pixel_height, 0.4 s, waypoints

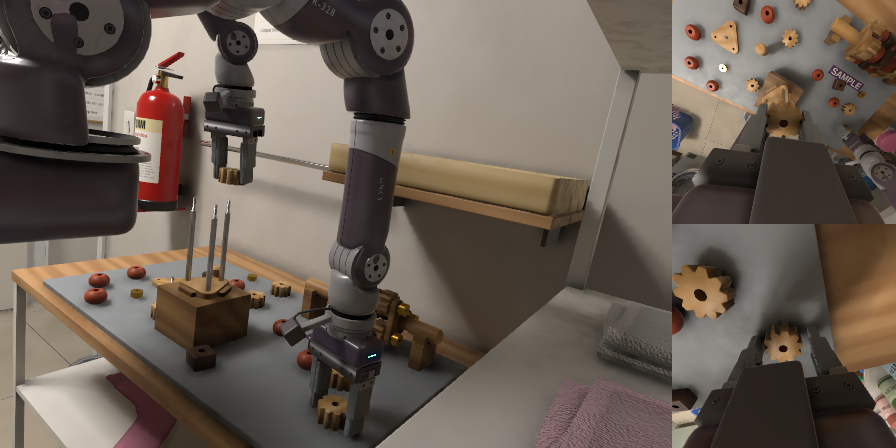R 54 376 574, 0 100 0, 67 0 -74, 65. L -177 92 822, 4 99 13, 94 1 -35, 46. Base. Camera 405, 3 19 98, 99 -14 0

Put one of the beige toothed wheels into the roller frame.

R335409029500500500500 L227206253500499499496 B500500500
